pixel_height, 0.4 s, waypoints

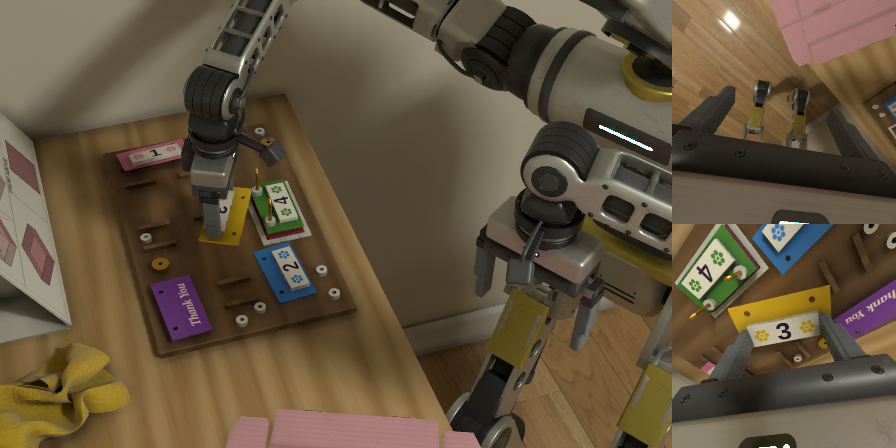R -151 1064 1173, -2 100 7, -12 7 -99, 79. L 221 891 821, 0 100 0, -77 0 63, 110. Base. Camera 1159, 1 68 73, 100 -1 0

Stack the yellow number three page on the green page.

R240189105496594504495 L529309268500500500500 B500500500
